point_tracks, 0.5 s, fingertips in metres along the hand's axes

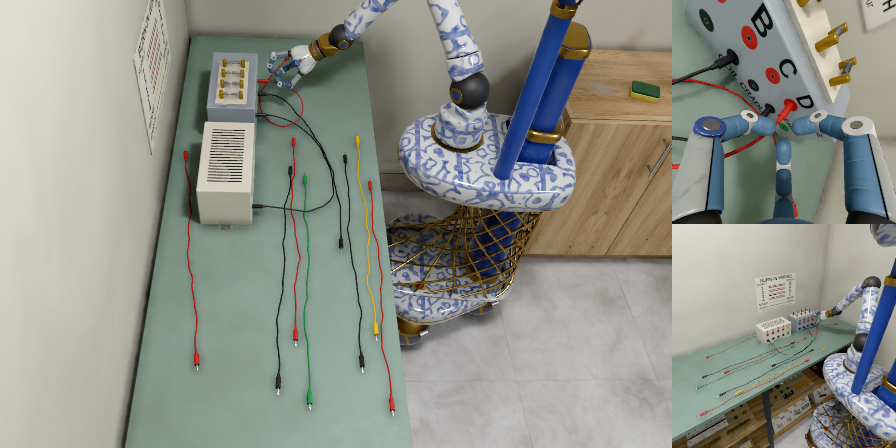R -194 -462 2064, -85 37 38, -30 -93 23, 22, tips 0 -19 132, 17 9 133, -17 9 133. Base. Camera 1397, 7 -65 -76
0: (304.6, 56.6, 2.018)
1: (274.5, 80.5, 2.059)
2: (270.7, 68.6, 2.069)
3 thumb: (0.000, -0.019, 0.132)
4 index: (0.017, 0.009, 0.133)
5 middle: (-0.017, 0.009, 0.133)
base: (0.000, 0.000, 0.000)

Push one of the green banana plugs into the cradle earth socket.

0: (314.4, 63.0, 1.954)
1: (286.5, 87.6, 2.015)
2: (284.3, 75.5, 2.029)
